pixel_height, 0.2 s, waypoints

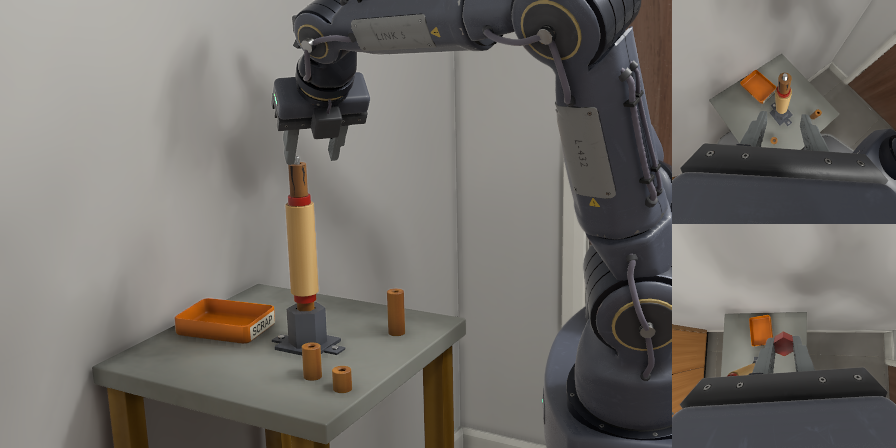R -64 220 1546, -48 86 14, 45 10 89, 24. L -43 256 1283, -16 76 62, 97 0 25, 48. Base. Camera 563, -1 27 96, 100 5 0

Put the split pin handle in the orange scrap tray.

R301092343501504505476 L305159286497501500500 B501500500
